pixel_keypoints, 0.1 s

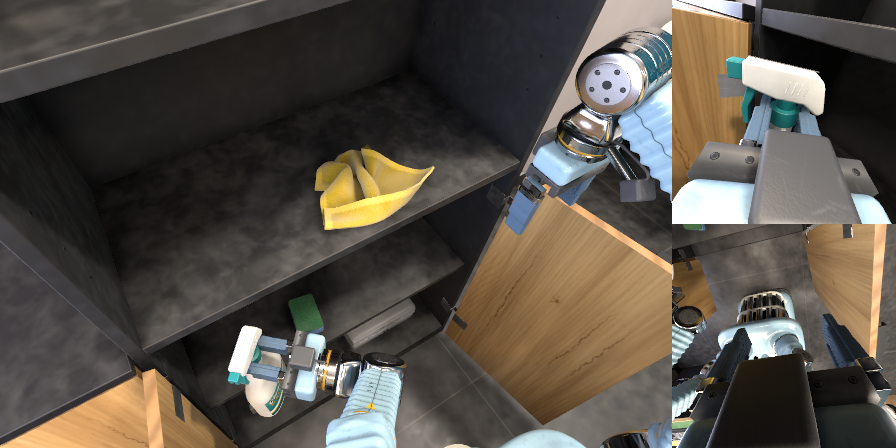R 300 -23 616, 0 60 80, 86 -41 30, 94. L -146 215 701, -98 -15 11, 19 -79 58, 33. Camera 1437, 0 -60 -80

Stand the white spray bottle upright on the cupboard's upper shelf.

R742383499 L469704563405677549401693577
